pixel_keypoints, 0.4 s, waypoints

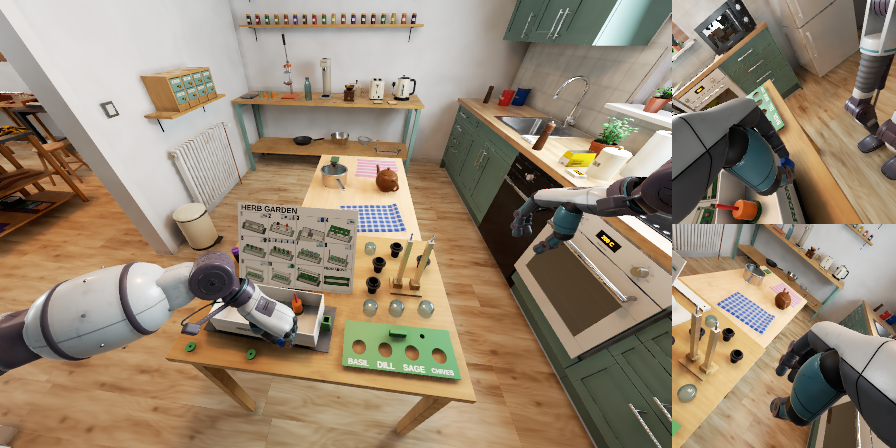R 464 33 531, 0 76 65, -6 -65 76, 35, tips 21 30 153, 34 85 155, 9 86 154. L -143 299 578, 0 75 66, -98 -12 14, 2, tips 21 -42 153, 24 -74 155, 9 -54 83. Base. Camera 714, 0 -76 -65

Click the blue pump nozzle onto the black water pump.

R727456500703534495684506505t500500500i500500500 L414586555423623547427625547t501488496i502513496m500499496 B500500500
